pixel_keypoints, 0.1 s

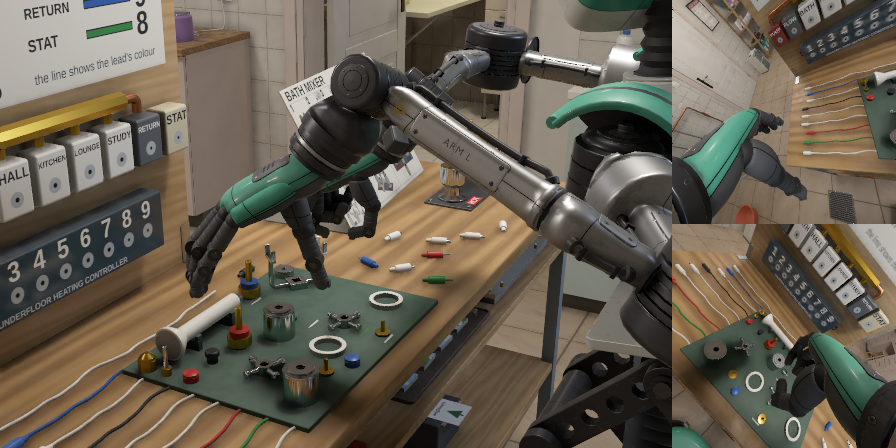R 4 22 1219, 1 93 37, -98 -6 19, 12, tips 17 28 106, 17 67 108, 6 43 75, -10 40 66, -21 39 59. L -73 53 896, 0 93 37, 100 1 -1, 96, tips 15 12 123, 21 -106 124, 4 -106 125, -13 -107 122, -28 -104 102. Base. Camera 648, 0 -93 -36

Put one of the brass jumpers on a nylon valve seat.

R492439485507568485480565485t500500500i500500500m500500500r500500500l500500500 L422406500 B500500500
